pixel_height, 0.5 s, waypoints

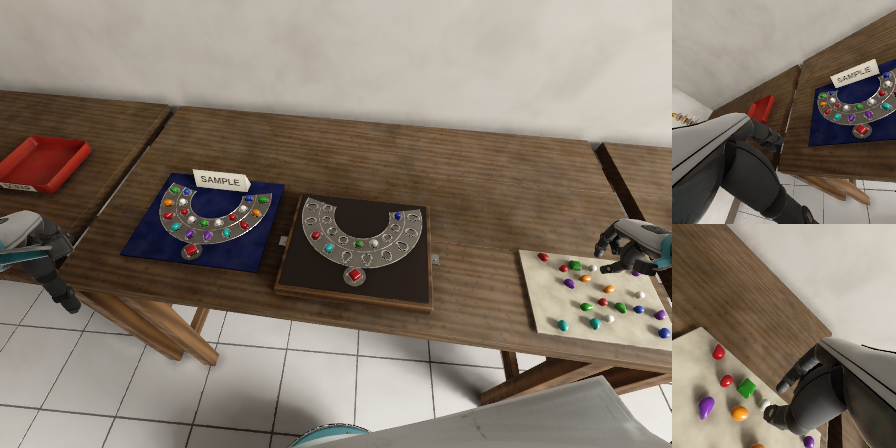R 523 549 325, 0 100 1, 14 -1 99, 10, tips 15 29 124, 15 64 126, 6 43 74. L -371 394 218, -1 100 1, 53 2 -85, 96, tips 15 12 123, 21 -106 124, 4 -106 125. Base. Head -12 53. Camera 593, 0 80 60, 100 0 0

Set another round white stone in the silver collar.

R595265021500500500500t500500500i500500500m500501499
